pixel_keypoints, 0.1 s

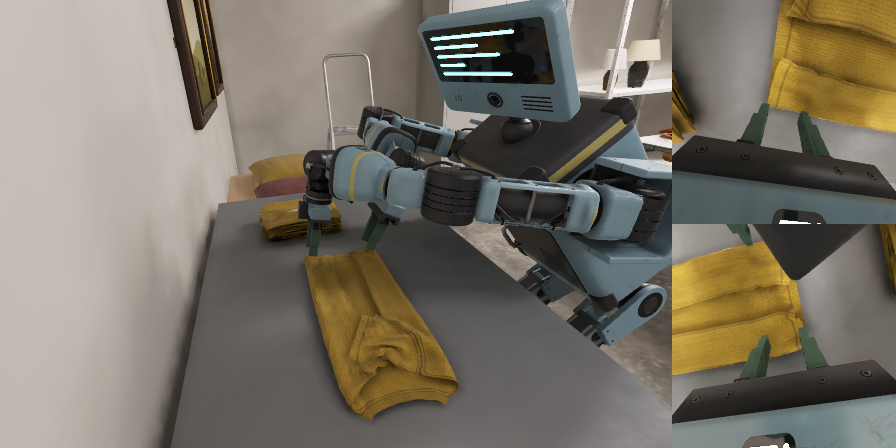R 84 42 961, -40 87 27, -21 -38 90, 40. L -60 57 940, -15 92 35, 20 38 -90, 41. Base. Camera 483, -6 -91 -41

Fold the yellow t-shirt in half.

R552465502 L481471506477546506473530506 B500500500
